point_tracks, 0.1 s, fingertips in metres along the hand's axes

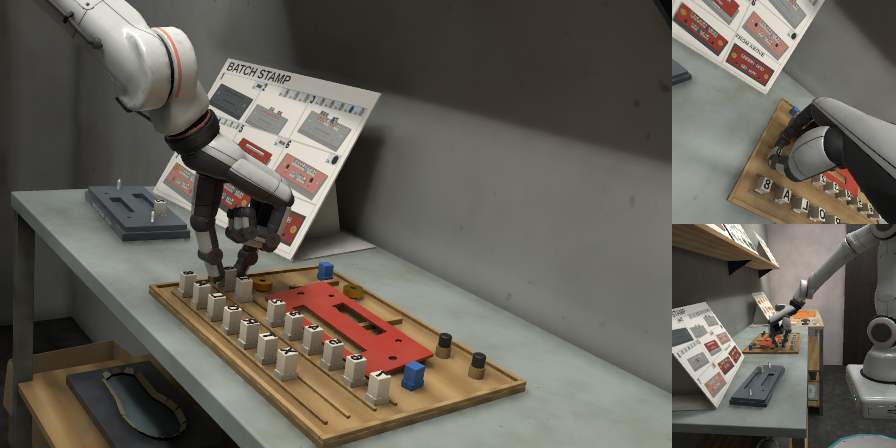R -136 58 1009, -12 95 27, 81 -7 59, 0, tips 30 49 177, 30 83 178, 7 58 91, -14 54 83, -30 53 78. Base. Camera 388, 12 -95 -27
0: (239.1, 178.9, 0.976)
1: (224.7, 268.1, 1.003)
2: (238.2, 266.6, 1.015)
3 thumb: (0.030, 0.049, 0.177)
4 index: (0.030, 0.083, 0.178)
5 middle: (0.007, 0.058, 0.091)
6 ring: (-0.014, 0.054, 0.083)
7 little: (-0.030, 0.053, 0.078)
base: (0.000, 0.000, 0.000)

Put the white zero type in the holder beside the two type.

0: (239.1, 178.9, 0.976)
1: (224.6, 268.1, 1.003)
2: (238.3, 266.5, 1.015)
3 thumb: (0.031, 0.054, 0.176)
4 index: (0.030, 0.078, 0.177)
7 little: (-0.029, 0.053, 0.078)
